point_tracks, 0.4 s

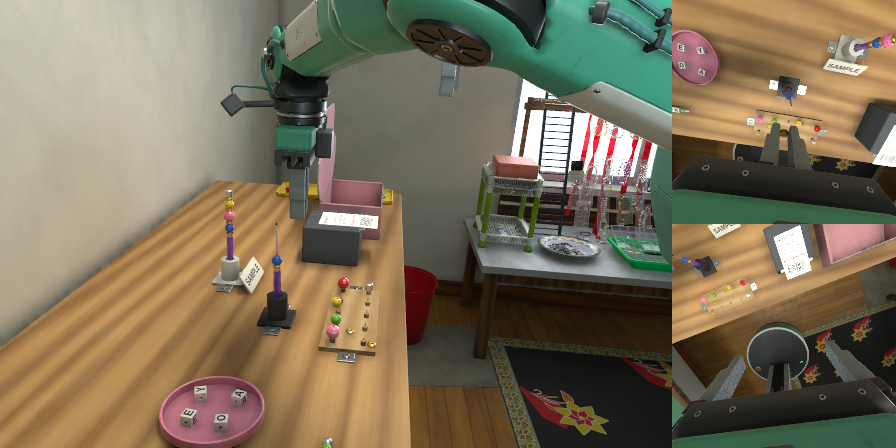R 187 -227 865, -5 94 33, 28 -31 91, 110. L -53 -23 748, -4 94 34, 10 -33 94, 12. Base. Camera 414, 5 -94 -33
0: (458.0, 5.8, 0.825)
1: (445.4, 87.6, 0.806)
2: (452.0, 82.1, 0.924)
10: (299.1, 122.1, 0.708)
11: (299.6, 203.8, 0.763)
12: (295.8, 210.6, 0.733)
base: (0.000, 0.000, 0.000)

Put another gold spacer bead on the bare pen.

0: (457.9, 5.9, 0.825)
1: (445.3, 87.6, 0.806)
2: (451.9, 82.1, 0.924)
10: (275.7, 115.7, 0.713)
11: (277.3, 197.7, 0.766)
12: (273.2, 203.3, 0.740)
